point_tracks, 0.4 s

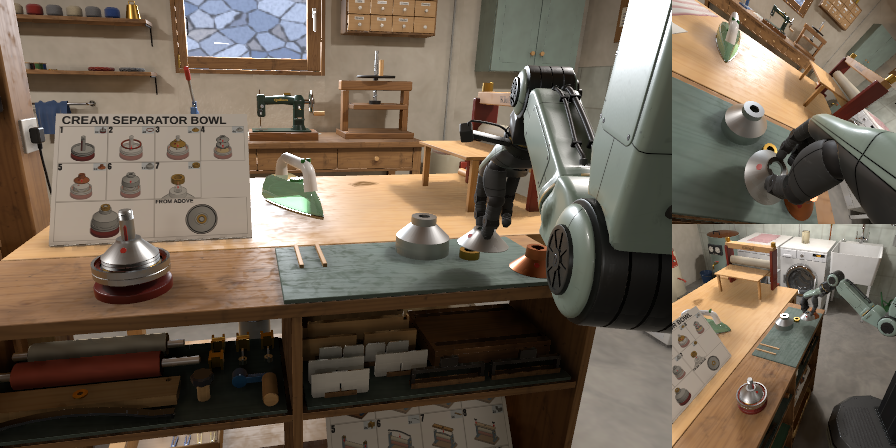R 278 2 809, -2 95 30, 12 -30 95, 33, tips 29 36 150, 31 87 151, 5 91 150, -16 92 146. Camera 1199, 2 -95 -30
0: (498.3, 157.0, 0.773)
1: (493.1, 228.4, 0.784)
2: (487.0, 219.5, 0.834)
3: (0.029, 0.036, 0.150)
4: (0.031, 0.087, 0.151)
5: (0.005, 0.091, 0.150)
6: (-0.016, 0.092, 0.146)

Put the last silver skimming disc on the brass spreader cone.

0: (468.4, 118.3, 0.749)
1: (464.9, 191.6, 0.766)
2: (457.4, 186.6, 0.802)
3: (0.030, 0.048, 0.147)
4: (0.030, 0.077, 0.149)
6: (-0.016, 0.091, 0.146)
